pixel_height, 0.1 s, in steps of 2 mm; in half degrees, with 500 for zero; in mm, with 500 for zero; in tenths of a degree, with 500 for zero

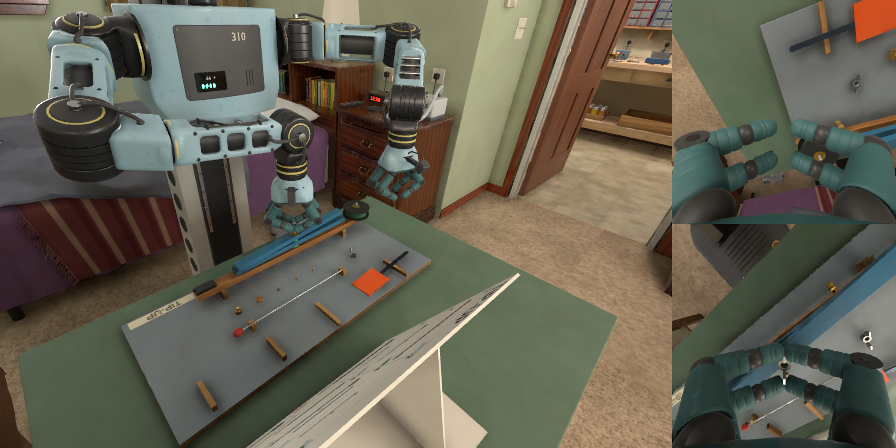R -80 410 607, -1 100 2, 100 1 8, 0, tips 19 -7 109, 19 8 108, -19 8 109, -19 -7 108. L 148 376 701, 0 100 0, -90 0 -43, 11, tips 19 14 109, 19 -14 109, -19 -14 109, -19 14 109. Base. Camera 1274, 2 54 84, 100 -3 0

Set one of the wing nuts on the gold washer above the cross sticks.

R293231430t500501499i500498499m500499499r500501500 L393198449500500500501t500500500i500500500m500500500r500500500 B500500500
